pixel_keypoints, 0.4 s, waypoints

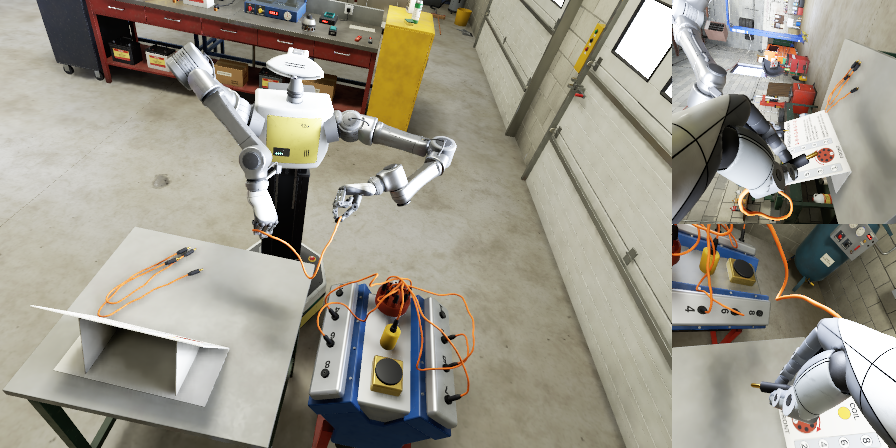R -232 28 1209, -35 66 66, 53 72 -45, 0, tips 17 39 133, 18 59 135, 7 49 68, -12 47 60. L 11 -25 1320, -42 90 -11, 89 44 14, 0, tips 17 -41 133, 18 -61 134, 7 -48 68, -11 -46 61. Base. Camera 1200, 14 -73 -66

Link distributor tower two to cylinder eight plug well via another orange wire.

R435472500423509500426516500t504534484i507466481m500499500r500499500 L517440500505489500500485500t499472487i505527486m500500500r500500500 B526611461
